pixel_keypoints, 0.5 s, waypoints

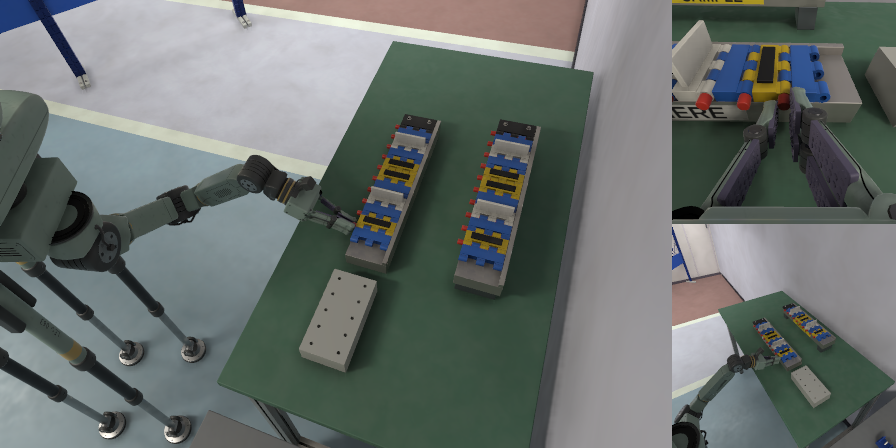R 27 -2 1221, 88 47 8, -36 77 -52, 10. Base. Camera 1035, -9 -58 -81

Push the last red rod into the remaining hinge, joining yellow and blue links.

R466462500513487502507507497 B500500500
